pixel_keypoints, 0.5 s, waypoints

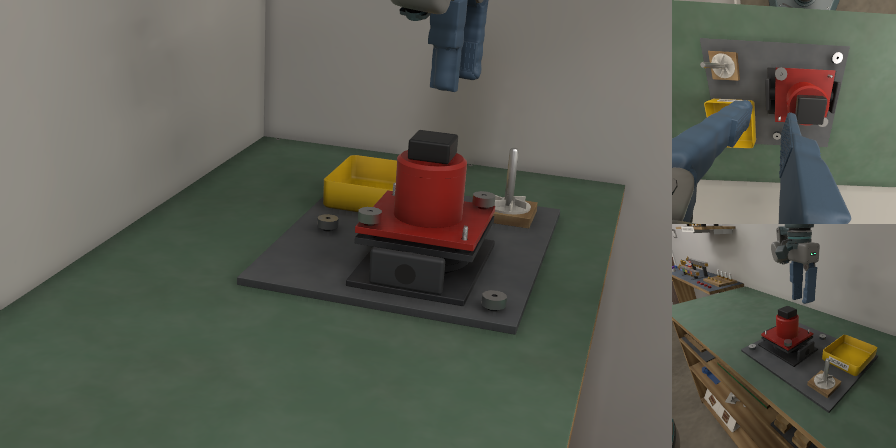R 128 -168 1177, -5 93 36, -53 28 -80, 41. Camera 488, 4 -93 -36

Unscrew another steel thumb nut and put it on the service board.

R665138482654284486657302478
